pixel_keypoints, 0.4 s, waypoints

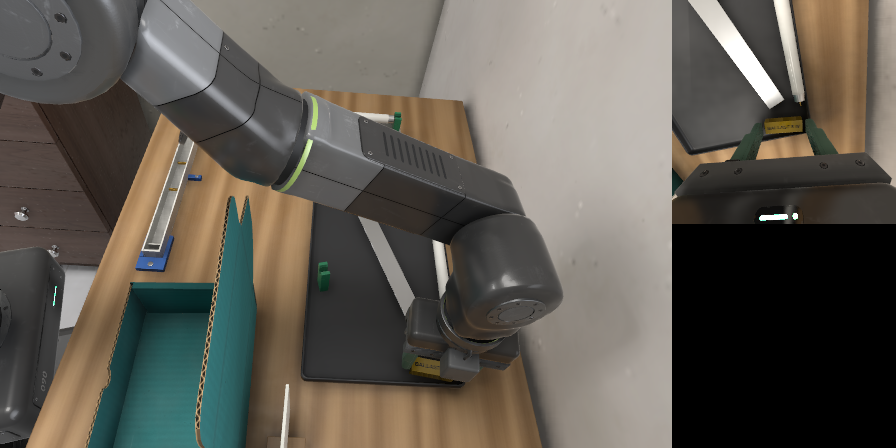R 126 175 549, -7 59 80, 98 17 -4, 61. Camera 567, 7 -59 -80

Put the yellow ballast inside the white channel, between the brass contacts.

R626651508
